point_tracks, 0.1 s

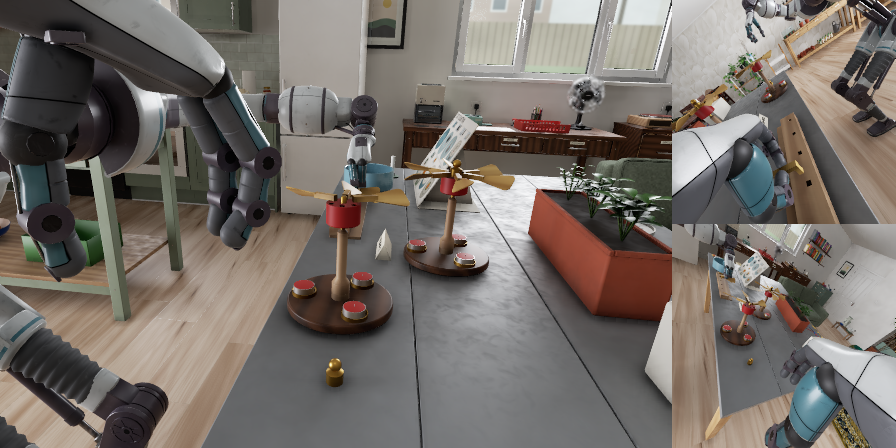R -118 4 281, -3 94 34, 79 -19 59, 80, tips 21 8 153, 34 108 155, 9 108 155. L 57 -91 1264, -2 96 27, 1 -27 96, 0, tips 24 -45 132, 28 -70 135, 9 -54 83. Base. Camera 406, 3 -94 -34
0: (129.5, 26.9, 0.240)
1: (64.4, 245.9, 0.252)
2: (225.6, 215.7, 0.311)
3: (0.021, 0.008, 0.153)
4: (0.034, 0.108, 0.155)
5: (0.009, 0.108, 0.155)
10: (356.1, 150.1, 1.231)
11: (354.4, 191.0, 1.274)
12: (354.7, 192.4, 1.254)
13: (0.024, -0.045, 0.132)
14: (0.028, -0.070, 0.135)
15: (0.009, -0.054, 0.083)
base: (0.000, 0.000, 0.000)

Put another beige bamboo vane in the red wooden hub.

0: (129.0, 27.1, 0.240)
1: (63.6, 246.7, 0.252)
2: (225.6, 216.1, 0.310)
3: (0.021, 0.007, 0.153)
4: (0.034, 0.109, 0.155)
10: (357.1, 138.2, 1.179)
11: (355.4, 181.1, 1.222)
12: (355.3, 182.4, 1.202)
13: (0.025, -0.054, 0.128)
14: (0.029, -0.061, 0.131)
15: (0.009, -0.054, 0.080)
